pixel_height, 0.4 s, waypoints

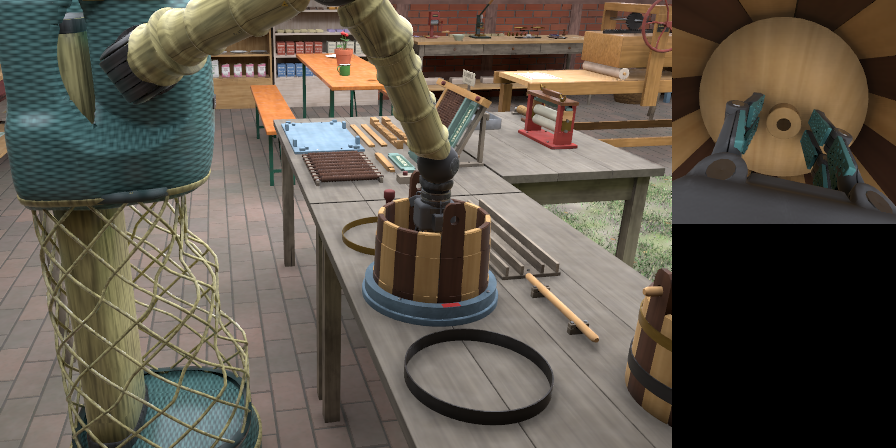R 216 592 1295, 0 100 0, 98 0 18, 60. Base. Camera 666, 0 36 93, 100 -1 0

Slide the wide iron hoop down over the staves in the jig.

R439207207500495500500 B500500500
